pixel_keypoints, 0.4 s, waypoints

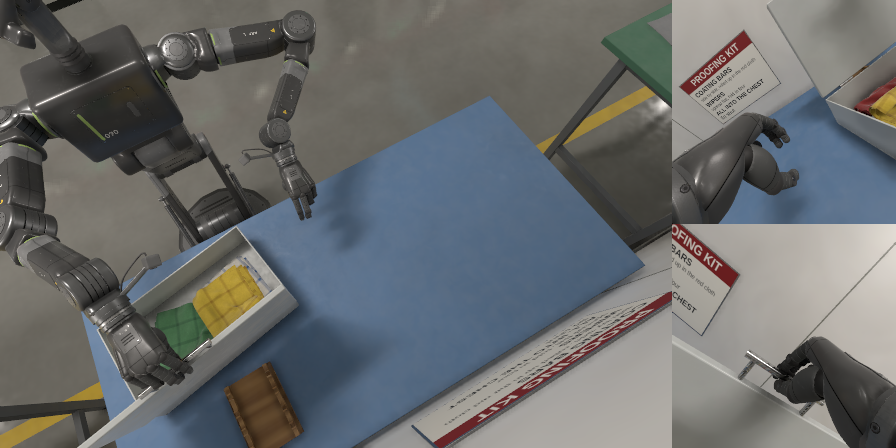R -285 268 699, 37 68 64, 53 41 -74, 0, tips 15 40 125, 24 52 126, 6 51 126, -10 40 66, -22 39 60. L -102 -42 1087, 15 67 73, -44 -62 65, 42, tips 15 -18 124, 24 -76 125, 6 -75 125, -10 -40 66, -21 -39 60. Base. Camera 2019, -6 -38 -92

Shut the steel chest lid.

R300667499345709500347720500t504534481i494479490m498484490r500500495l502501495 L454430500460469497467485502t500500500i500500500m500500500r500500499l499500500 B500500500
